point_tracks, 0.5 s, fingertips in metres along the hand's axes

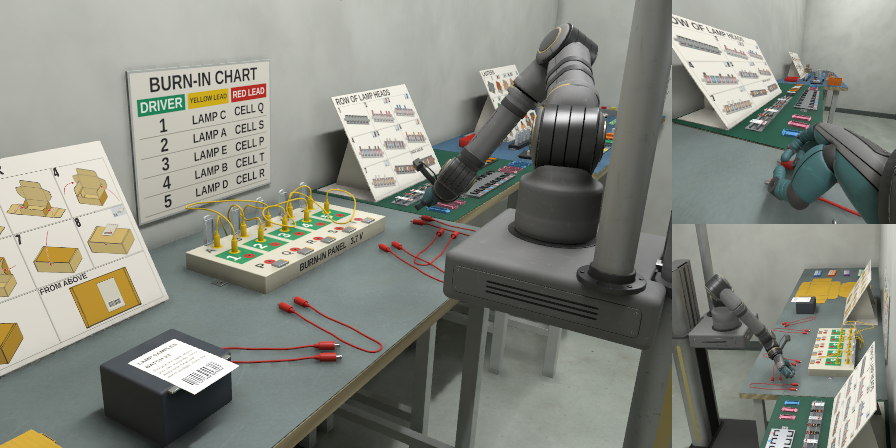R 200 -40 1546, -57 53 63, 58 -28 76, 1, tips 15 30 91, 15 51 92, 5 36 63. Base. Camera 499, 2 -95 -32
0: (453.2, 177.4, 1.470)
1: (416.6, 207.3, 1.538)
2: (420.9, 205.0, 1.554)
3 thumb: (0.015, 0.030, 0.091)
4 index: (0.015, 0.051, 0.092)
5 middle: (0.005, 0.036, 0.063)
base: (0.000, 0.000, 0.000)

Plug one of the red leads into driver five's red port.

0: (464.3, 182.3, 1.454)
1: (425.8, 212.7, 1.519)
2: (432.1, 209.0, 1.542)
3 thumb: (0.014, 0.022, 0.090)
4 index: (0.014, 0.056, 0.092)
